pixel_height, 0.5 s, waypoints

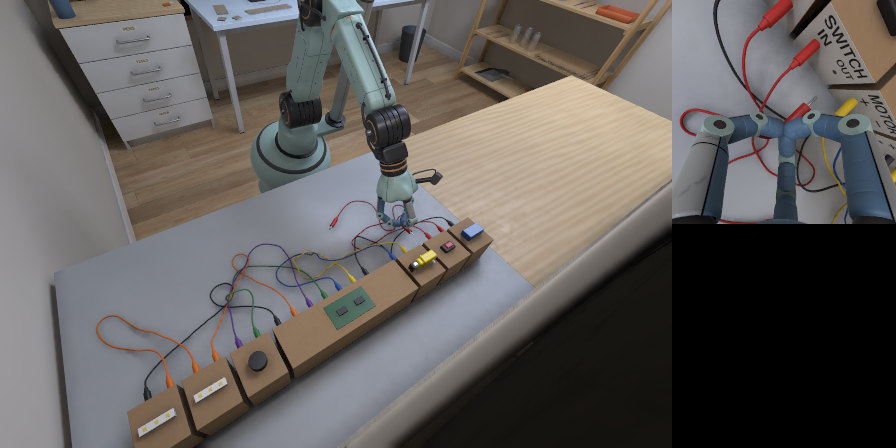R 201 588 483, 29 91 -29, -60 -6 -80, 1, tips 0 -7 133, 8 4 129, -6 7 134. Base. Camera 636, 5 78 63, 100 -6 0

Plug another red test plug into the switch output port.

R402226047499500500499t500507495i498498499m507492493 B500499500
